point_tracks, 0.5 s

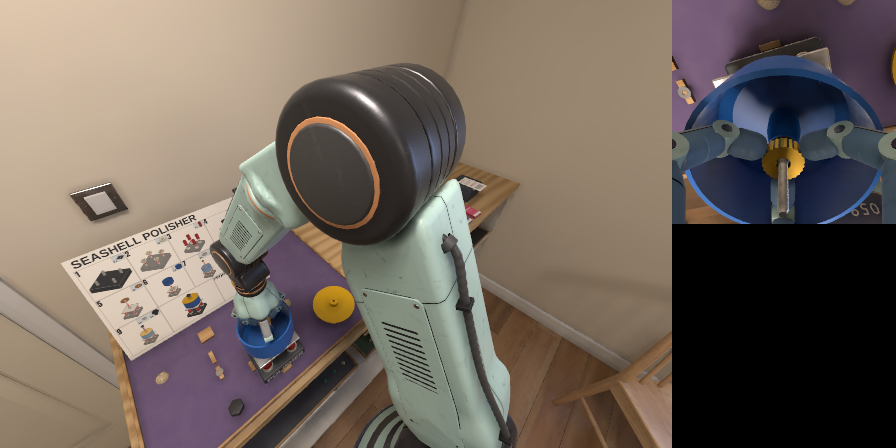R -170 242 606, 0 77 63, 100 4 -5, 27, tips 0 -22 132, 18 10 132, -19 10 132. Base. Camera 1571, 0 -77 -64
0: (254.2, 293.5, 0.530)
1: (254.9, 322.6, 0.607)
2: (274.1, 323.8, 0.605)
3: (0.000, -0.022, 0.132)
4: (0.018, 0.010, 0.132)
5: (-0.019, 0.010, 0.132)
base: (0.000, 0.000, 0.000)

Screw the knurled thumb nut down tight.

0: (254.2, 293.7, 0.530)
1: (256.9, 332.1, 0.589)
2: (271.7, 314.7, 0.623)
3: (0.000, -0.024, 0.133)
4: (0.020, 0.011, 0.132)
5: (-0.020, 0.011, 0.132)
